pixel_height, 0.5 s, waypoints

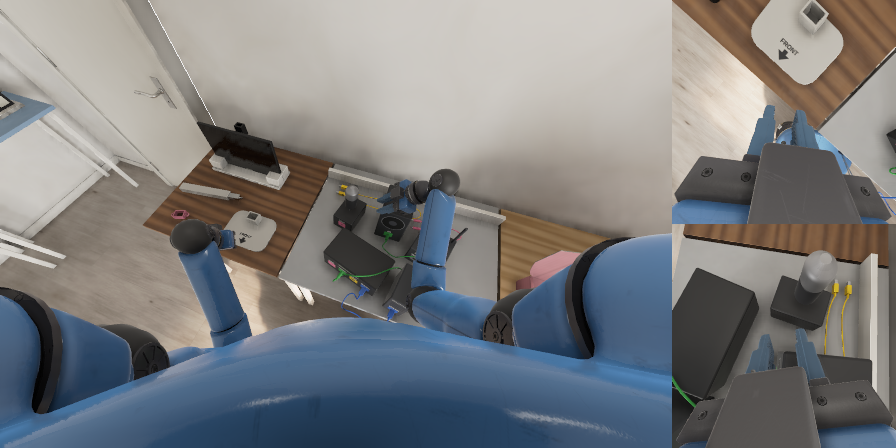R 157 639 432, -57 79 21, 10 -19 98, 29. L -340 640 288, -14 93 34, 98 8 20, 23. Base. Camera 860, 0 87 49, 100 0 0

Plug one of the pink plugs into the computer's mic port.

R423191218492532478500 L226243220 B500500500
